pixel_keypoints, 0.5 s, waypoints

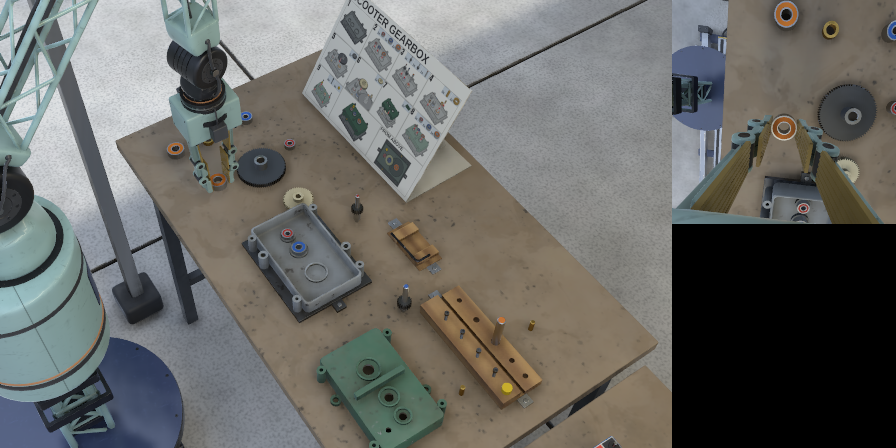R -259 -105 1916, 0 60 80, 84 -44 33, 39. Camera 1547, 0 -60 -80

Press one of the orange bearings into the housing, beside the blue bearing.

R437441455429503458450488457
